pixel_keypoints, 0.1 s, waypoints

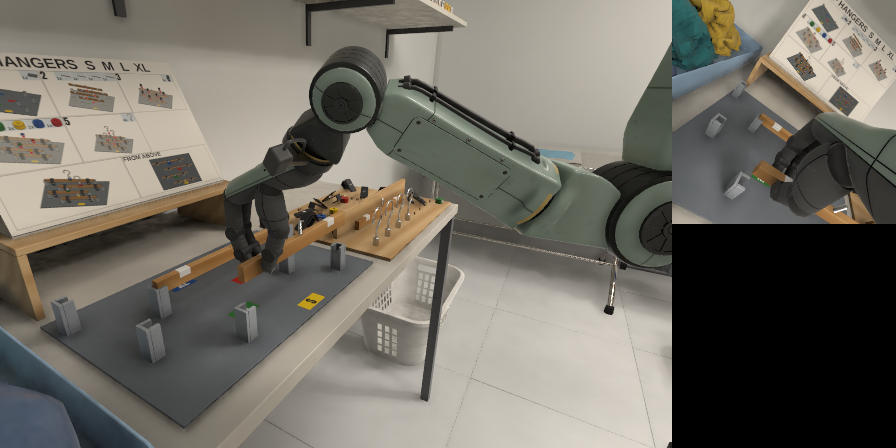R -105 48 520, -3 92 40, -82 -25 52, 6, tips 20 43 148, 32 68 150, 8 69 149, -14 51 68. Base. Camera 346, 2 -93 -36

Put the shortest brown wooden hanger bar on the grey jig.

R421444511430568511419561505t505528488i497485494m499487493r500499501
